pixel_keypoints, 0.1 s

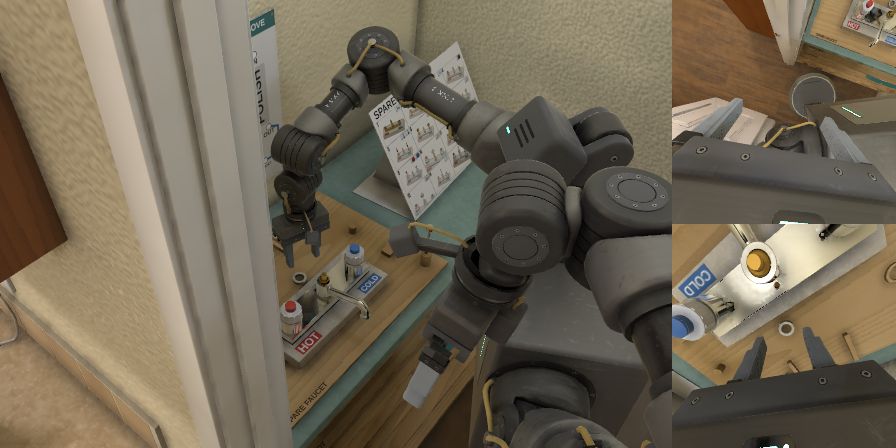R -71 69 1407, 1 73 69, -86 36 -37, 52. L 112 138 687, -20 69 69, 55 -51 67, 110. Base. Camera 1129, 0 -72 -69

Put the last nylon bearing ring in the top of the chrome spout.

R460494524477546521447561525 L646588499 B500500500
